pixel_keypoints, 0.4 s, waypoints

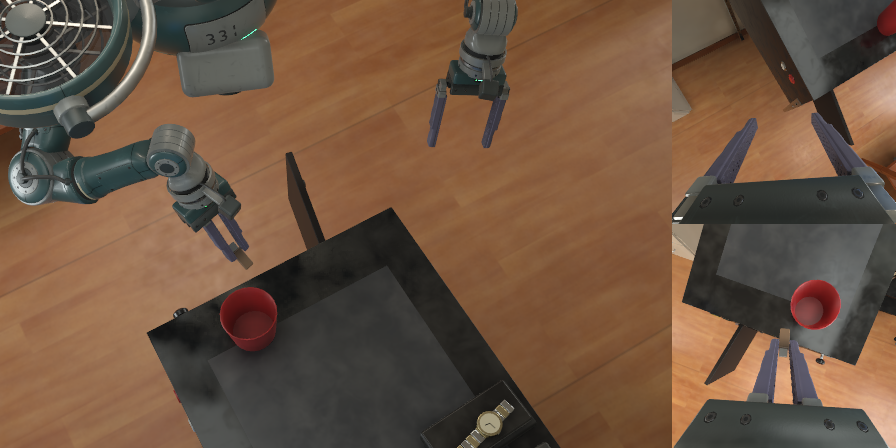R -157 38 1366, 30 60 74, -71 66 -25, 15. L 200 -137 1421, -11 72 68, -99 0 -16, 80. Camera 1734, 2 -40 -92

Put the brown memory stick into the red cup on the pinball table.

R380518464408584468397596470 L638280500
